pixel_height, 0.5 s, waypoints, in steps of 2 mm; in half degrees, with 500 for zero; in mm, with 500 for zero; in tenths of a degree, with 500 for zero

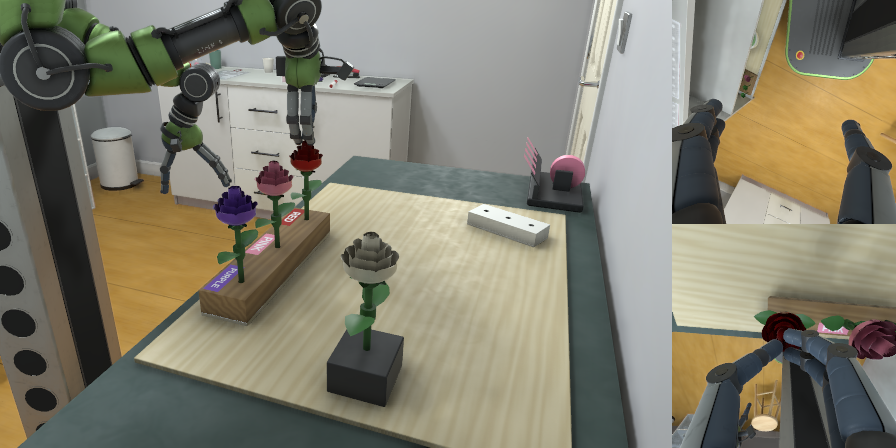R -52 254 920, 1 100 1, -18 1 -98, 1, tips 0 -10 144, 12 8 146, -12 7 146. L -326 440 1172, 15 99 0, -99 15 1, 126, tips 0 75 145, 12 -74 147, -12 -74 147. Base. Camera 1308, 0 42 91, 100 0 0

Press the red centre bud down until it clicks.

R304127533499501501515t500491501i500510500m500511501 L195183434500500500500 B500500500
